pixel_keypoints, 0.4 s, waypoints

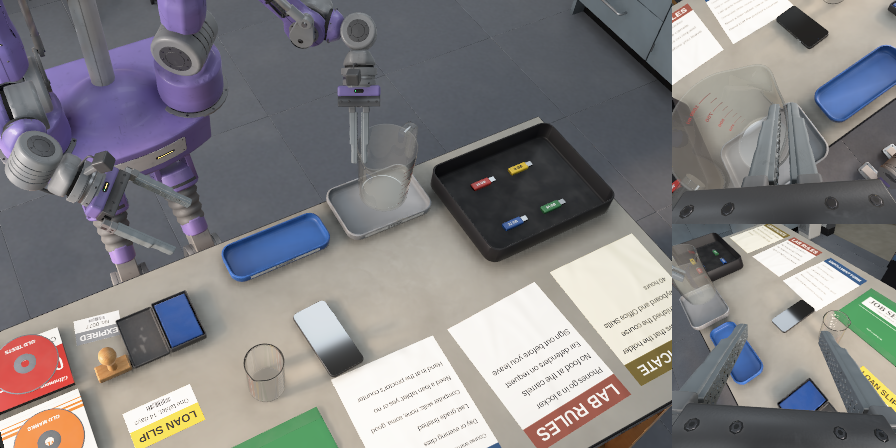R -265 0 1253, 83 41 38, -20 86 -48, 80. L 46 -131 1488, 1 99 15, -100 0 7, 7. Camera 1302, 2 -59 -81

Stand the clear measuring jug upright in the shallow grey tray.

R272453500 L518308511514399511524398512
